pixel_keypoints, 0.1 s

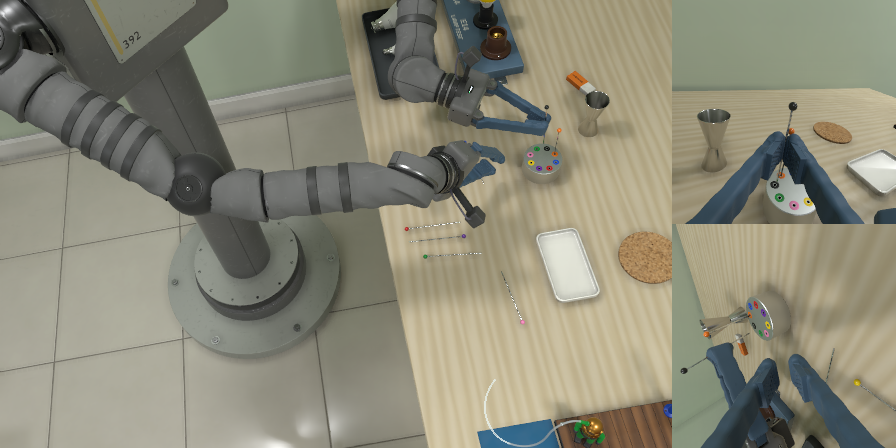R 279 -112 1254, 66 -18 73, -46 68 57, 12. L 370 -180 1252, 91 38 -19, -42 81 -42, 0. Camera 1129, -12 -50 -86

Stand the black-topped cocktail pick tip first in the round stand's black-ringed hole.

R621414505662397505650416505 L647323503708363503712351503
